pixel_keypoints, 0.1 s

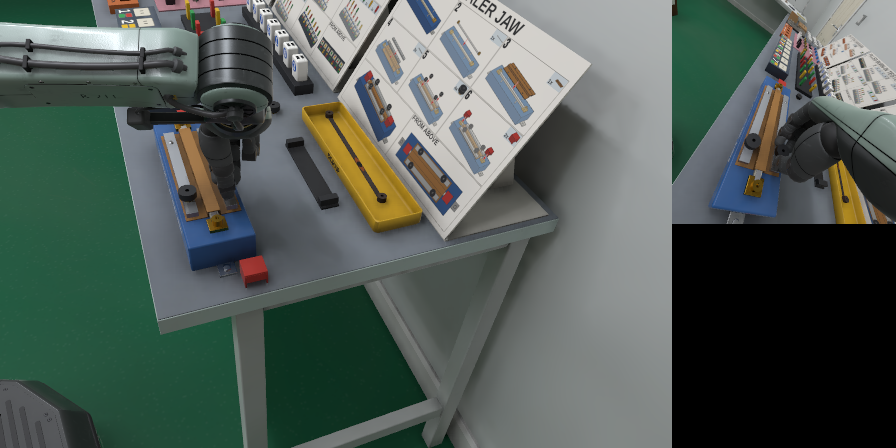R -152 -58 762, -8 73 67, -16 -68 72, 14, tips 18 42 147, 31 74 149, 8 75 149, -13 50 70. Base. Camera 1361, 7 -73 -68

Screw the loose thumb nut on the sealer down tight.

R382320498387440505392428493t505526490i498488496m500486494r500500498 B500500500
